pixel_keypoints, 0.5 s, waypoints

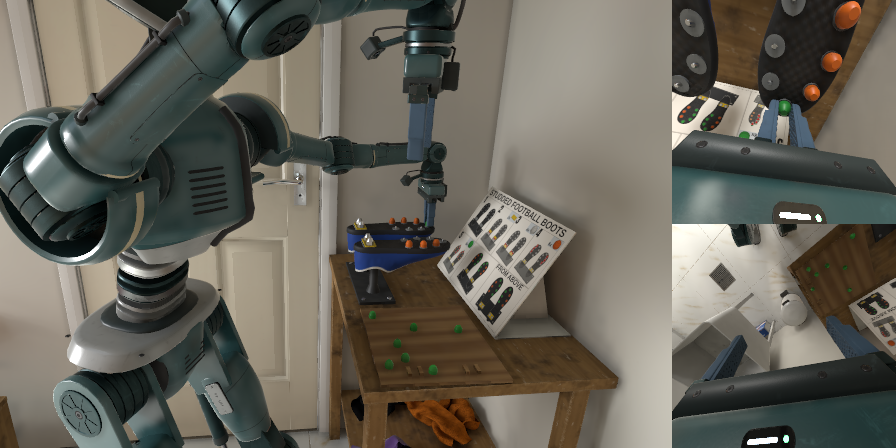R 123 -116 649, -2 95 32, 28 -30 91, 110. L 281 -10 1350, 1 95 32, -12 -31 94, 16. Base. Camera 583, 2 -95 -32

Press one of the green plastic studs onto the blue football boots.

R592250507579391506588373505 L595434499590490494592494505 B500500500
